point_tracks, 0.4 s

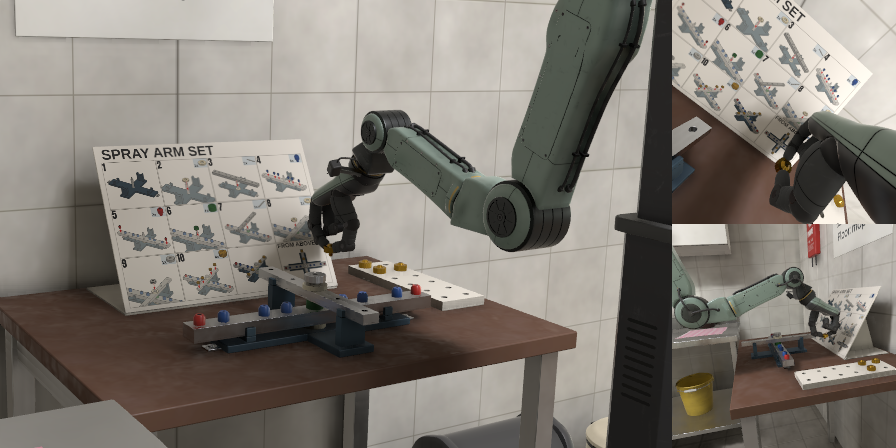R -7 50 1839, -3 98 20, -56 -18 81, 8, tips 22 37 128, 24 75 130, 8 53 76, -14 51 68. Base. Camera 487, 3 -98 -19
0: (333.0, 185.0, 1.814)
1: (335.8, 252.3, 1.827)
2: (327.0, 249.1, 1.850)
3: (0.022, 0.037, 0.128)
4: (0.024, 0.075, 0.130)
5: (0.008, 0.053, 0.076)
6: (-0.014, 0.051, 0.068)
base: (0.000, 0.000, 0.000)

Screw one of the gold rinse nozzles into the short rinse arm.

0: (293.1, 180.2, 1.748)
1: (295.8, 249.5, 1.765)
2: (287.0, 247.7, 1.776)
3: (0.023, 0.046, 0.124)
4: (0.026, 0.066, 0.126)
5: (0.008, 0.053, 0.077)
6: (-0.014, 0.050, 0.069)
